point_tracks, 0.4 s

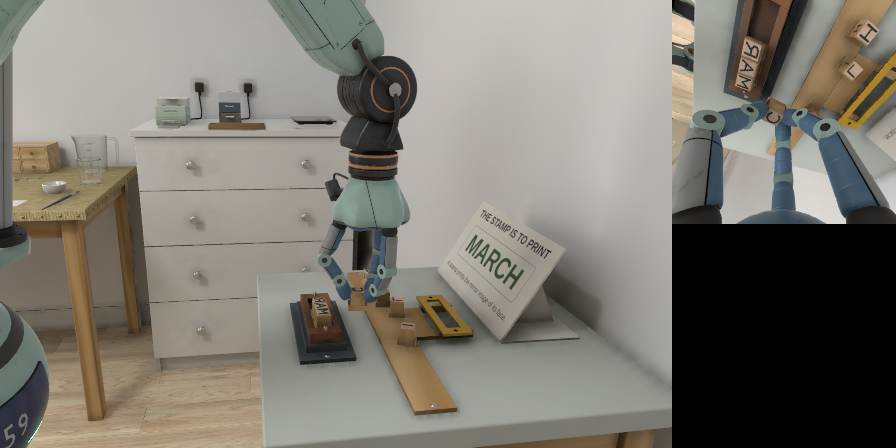R 42 85 667, -2 96 27, 100 1 4, 10, tips 0 -28 146, 5 2 147, -5 2 147. Base. Camera 351, 2 -96 -28
0: (370.7, 198.1, 0.634)
1: (355.6, 288.5, 0.666)
2: (378.8, 288.6, 0.667)
3: (0.000, -0.028, 0.146)
4: (0.005, 0.002, 0.147)
5: (-0.005, 0.002, 0.147)
base: (0.000, 0.000, 0.000)

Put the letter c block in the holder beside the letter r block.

0: (331.1, 192.7, 0.691)
1: (317.4, 276.4, 0.722)
2: (341.5, 275.4, 0.727)
3: (0.000, -0.015, 0.141)
4: (-0.014, -0.009, 0.134)
5: (0.013, -0.008, 0.134)
